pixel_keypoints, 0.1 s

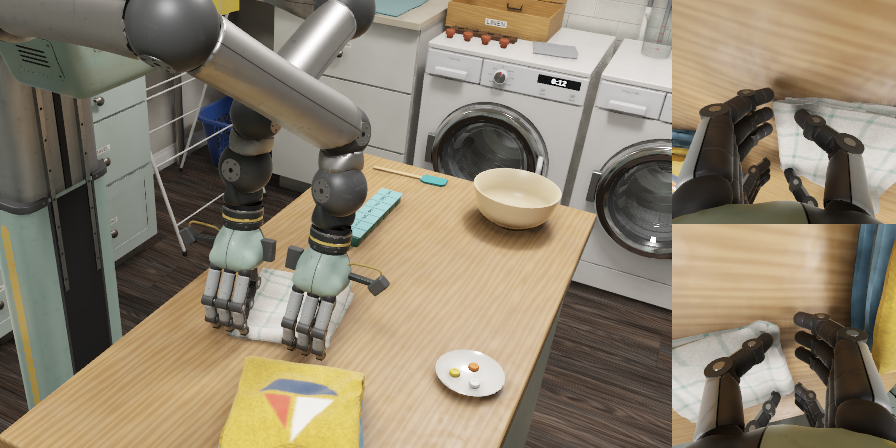R -36 169 1070, -17 93 32, -33 25 -91, 24, tips 0 -22 145, 23 19 146, 0 20 147, -23 19 147. L -151 140 1107, -9 95 29, 33 -24 91, 23, tips 0 21 144, 23 -20 146, 0 -20 146, -23 -20 146. Base. Camera 708, 6 -86 -50

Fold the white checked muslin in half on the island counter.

R488558495481658498469677498t500500500i500500500m500499500r500500500 L403525495408627501393645498t500503501i500499500m500498500r500499500 B500500500
